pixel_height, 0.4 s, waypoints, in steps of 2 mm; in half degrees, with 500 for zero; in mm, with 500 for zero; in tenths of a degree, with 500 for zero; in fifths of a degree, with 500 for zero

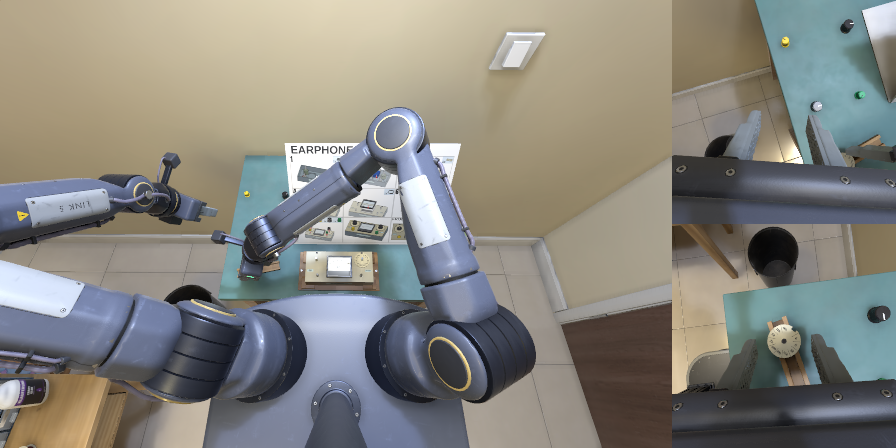R -239 730 245, -44 90 2, 5 0 100, 56. L -338 629 363, 16 91 39, 93 0 -37, 47. Base. Head 0 63. Camera 1563, 0 89 45, 100 0 0

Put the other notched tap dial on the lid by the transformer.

R245268402500500500500 B500500500
